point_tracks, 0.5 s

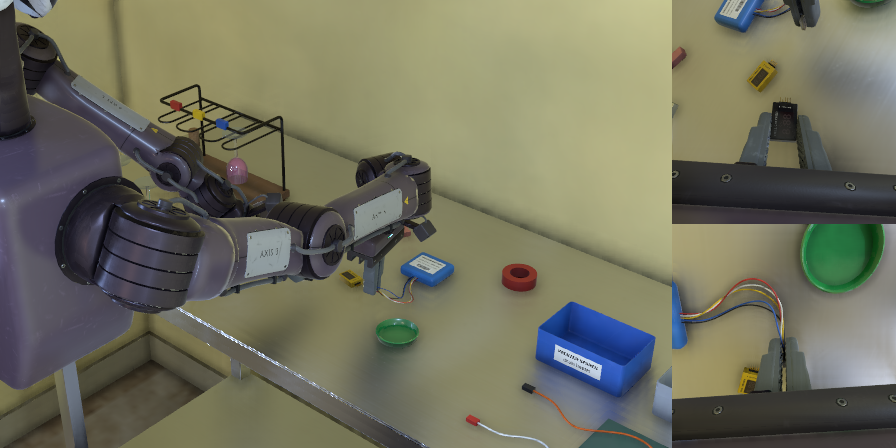R 60 101 1855, -6 84 54, -50 44 -74, 4. L -64 73 1889, 67 54 51, -21 79 -57, 24. Camera 1067, -1 -86 -50
0: (376.9, 223.0, 1.790)
1: (374.6, 280.5, 1.863)
2: (367.8, 287.3, 1.846)
10: (246.6, 227.9, 1.828)
11: (294.0, 277.1, 1.876)
12: (300.1, 255.9, 1.901)

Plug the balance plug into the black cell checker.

0: (376.3, 210.8, 1.795)
1: (364.2, 265.9, 1.872)
2: (361.0, 272.6, 1.855)
10: (252.3, 242.8, 1.784)
11: (300.0, 266.8, 1.870)
12: (303.1, 255.2, 1.872)
